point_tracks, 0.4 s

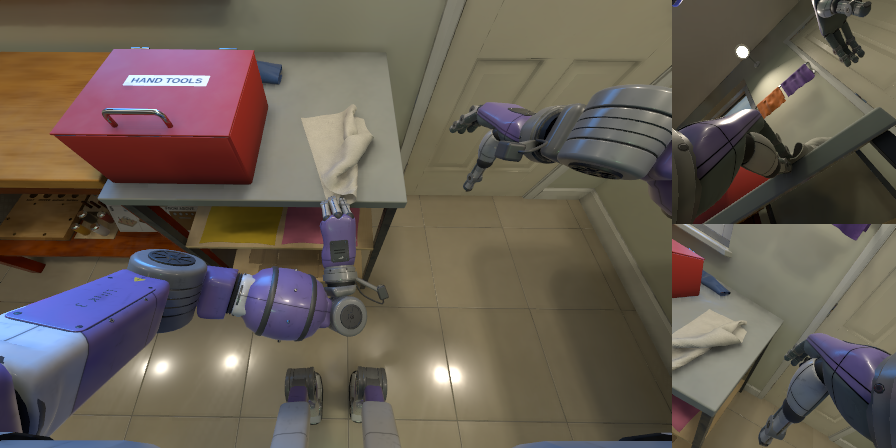R 229 -123 456, -11 31 95, -2 -95 31, 96, tips 15 -12 123, 22 106 124, 4 106 125, -13 107 121. L 8 -41 545, -9 -66 74, 3 74 67, 0, tips 13 -42 125, 21 -52 126, 1 -50 126, -13 -47 122. Base. Head 0 62. Camera 1317, 0 -47 -88
0: (514.5, 103.6, 0.342)
1: (468.4, 183.3, 0.438)
2: (457.3, 127.0, 0.474)
3: (0.015, -0.012, 0.123)
4: (0.022, 0.106, 0.124)
5: (0.004, 0.106, 0.125)
6: (-0.013, 0.107, 0.121)
10: (345.7, 244.4, 0.456)
11: (338.9, 207.3, 0.551)
12: (338.7, 199.9, 0.538)
13: (0.013, -0.042, 0.125)
14: (0.021, -0.052, 0.126)
15: (0.001, -0.050, 0.126)
16: (-0.013, -0.047, 0.122)
base: (0.000, 0.000, 0.000)
head: (0.001, 1.081)

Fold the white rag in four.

0: (514.2, 103.6, 0.342)
1: (468.2, 183.2, 0.438)
2: (457.1, 127.0, 0.474)
3: (0.016, -0.012, 0.123)
4: (0.021, 0.106, 0.124)
6: (-0.012, 0.107, 0.121)
10: (345.7, 243.5, 0.453)
11: (338.9, 206.5, 0.549)
12: (338.7, 199.0, 0.535)
13: (0.019, -0.074, 0.108)
14: (0.019, -0.031, 0.116)
15: (0.005, -0.038, 0.120)
